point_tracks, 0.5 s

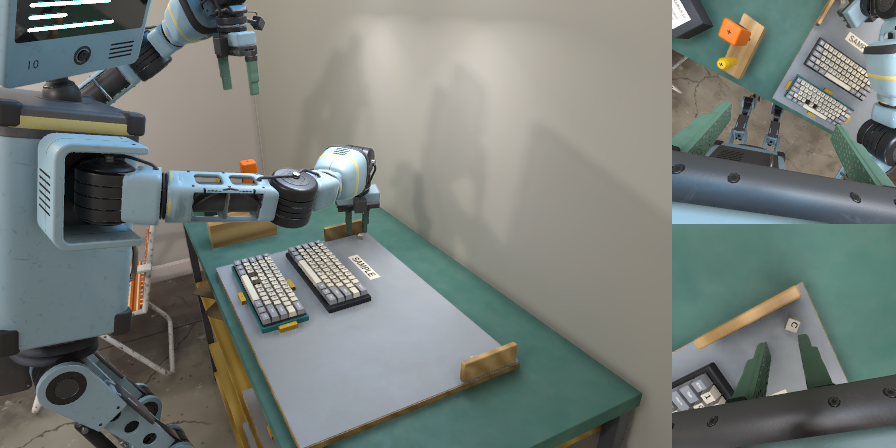R 57 12 1372, 2 83 56, 98 -11 14, 32. L -224 -321 1174, 6 90 43, 66 29 -70, 110. Base. Camera 1516, -5 -90 -43
0: (356.3, 189.4, 1.305)
1: (346.8, 228.4, 1.369)
2: (365.2, 226.3, 1.376)
10: (231.9, 31.1, 1.123)
11: (254.5, 88.6, 1.129)
12: (225.2, 83.2, 1.219)
base: (0.000, 0.000, 0.000)

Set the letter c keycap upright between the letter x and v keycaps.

0: (361.5, 190.8, 1.320)
1: (351.9, 229.7, 1.382)
2: (369.8, 226.8, 1.393)
10: (231.9, 31.2, 1.123)
11: (254.5, 88.7, 1.129)
12: (225.2, 83.3, 1.219)
